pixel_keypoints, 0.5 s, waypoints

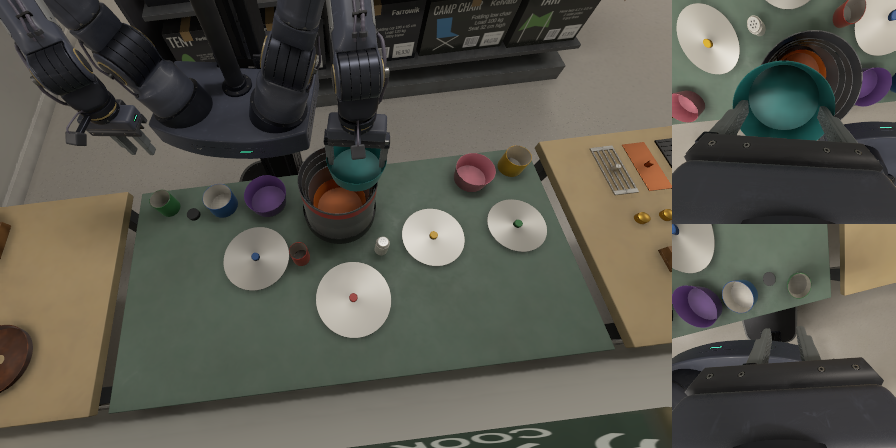R -468 -180 749, 4 40 92, -100 -3 6, 36. L 46 -143 693, 5 40 92, -99 -7 9, 101. Base. Camera 831, -4 -40 -92

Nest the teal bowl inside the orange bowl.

R271332500317387499295386499 L506362514480413511535418512 B500500499
